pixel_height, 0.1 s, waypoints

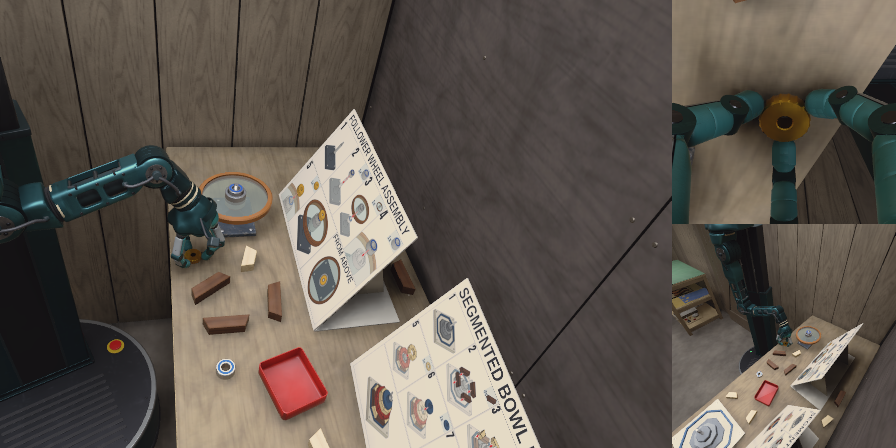R -157 858 770, 0 100 0, -99 0 -10, 35, tips 0 -25 152, 22 13 152, -22 13 153. Base. Camera 876, 12 67 73, 98 -18 0

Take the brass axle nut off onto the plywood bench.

R192240058500499500514t500490500i508504500m492504500 B500500500
